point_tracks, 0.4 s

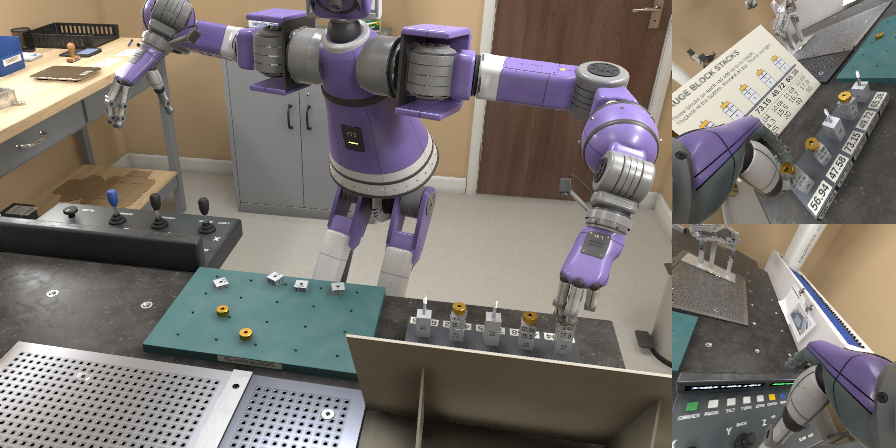R -403 -228 1295, 1 88 48, -73 34 -59, 96, tips 15 -12 123, 21 106 124, 4 106 125, -13 107 122. L 368 138 967, 2 87 49, 58 -41 71, 13, tips 17 -33 125, 24 -62 126, 6 -60 125, -10 -43 56. Camera 695, -1 -87 -48
0: (133.4, 57.0, 1.237)
1: (167.7, 108.3, 1.329)
2: (117.1, 121.1, 1.260)
3: (0.015, -0.012, 0.123)
4: (0.021, 0.106, 0.124)
5: (0.004, 0.106, 0.125)
6: (-0.013, 0.107, 0.122)
10: (583.0, 245.3, 0.908)
11: (572.7, 305.4, 0.978)
12: (566.2, 316.0, 0.955)
13: (0.017, -0.033, 0.125)
14: (0.024, -0.062, 0.126)
15: (0.006, -0.060, 0.125)
16: (-0.010, -0.043, 0.056)

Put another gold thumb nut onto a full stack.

0: (133.5, 57.0, 1.237)
1: (167.8, 108.3, 1.329)
2: (117.2, 121.0, 1.260)
10: (584.6, 245.9, 0.907)
11: (576.0, 310.7, 0.967)
12: (564.1, 312.1, 0.964)
13: (0.015, -0.048, 0.120)
14: (0.022, -0.053, 0.123)
15: (0.005, -0.054, 0.122)
16: (-0.010, -0.042, 0.056)
